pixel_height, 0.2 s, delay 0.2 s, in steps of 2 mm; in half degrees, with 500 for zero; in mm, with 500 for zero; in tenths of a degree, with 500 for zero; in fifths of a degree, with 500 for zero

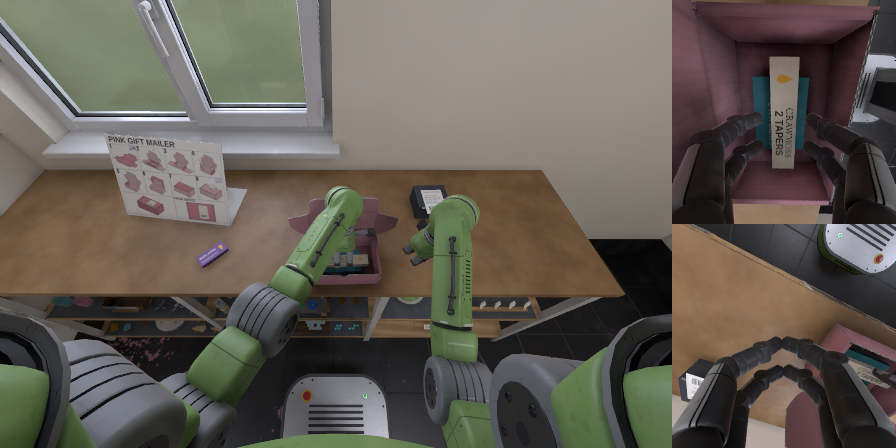R 237 656 360, 0 98 20, -90 9 -43, 0, tips 19 -8 146, 18 5 146, -18 5 146, -18 -8 145. L 21 725 397, 1 100 0, 2 0 -100, 47, tips 19 31 146, 18 -32 147, -18 -32 147, -18 32 147. Base. Head 0 54. Camera 1599, 0 81 58, 100 0 0

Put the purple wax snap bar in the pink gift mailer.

R417253471500500500501t500503500i500496499m500497499r500504499 L340257446500509501513t500509500i500492500m500492500r500508500 B500500500
